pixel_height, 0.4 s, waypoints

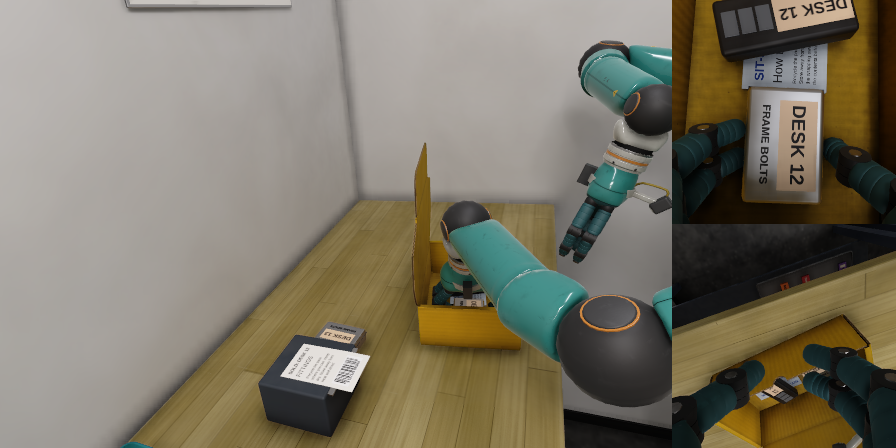R 356 374 667, -35 93 9, -59 -14 -79, 28, tips 0 -23 146, 12 22 147, -12 21 147. L 183 498 692, 10 93 36, 96 0 -27, 55, tips 0 37 145, 12 -36 146, -12 -35 146. Base. Camera 522, -5 39 92, 99 13 0

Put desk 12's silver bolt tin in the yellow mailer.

R575246149500500500501t500500500i500500500m500500500 L468312022500500500513t500506500i500495500m500490501 B500500500
